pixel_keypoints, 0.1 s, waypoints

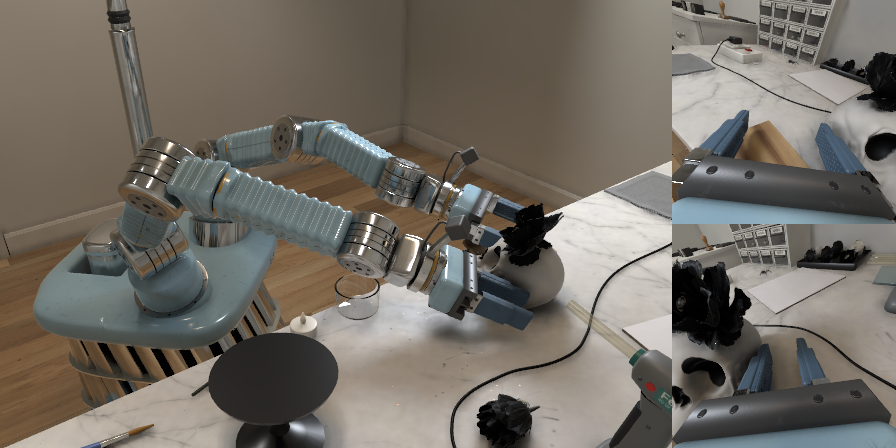R 249 115 839, 92 39 2, -18 48 -86, 36. L 308 17 999, 89 40 -23, -41 45 -79, 94. Camera 547, -3 -88 -48

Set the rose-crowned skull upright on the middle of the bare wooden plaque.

R601569506679602505682638506 L619475496681542495693494497
